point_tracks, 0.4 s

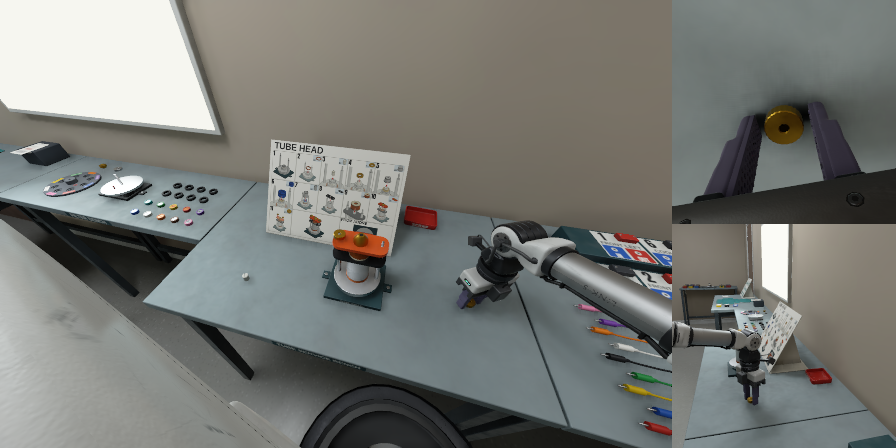R 339 194 567, 0 74 67, 96 -18 20, 38. Base. Camera 543, 0 -74 -68
0: (490.9, 271.6, 0.486)
1: (459.1, 302.7, 0.561)
2: (478.3, 296.9, 0.573)
base: (0.000, 0.000, 0.000)

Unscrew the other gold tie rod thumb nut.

0: (494.6, 261.3, 0.464)
1: (460.4, 294.4, 0.540)
2: (481.4, 290.0, 0.549)
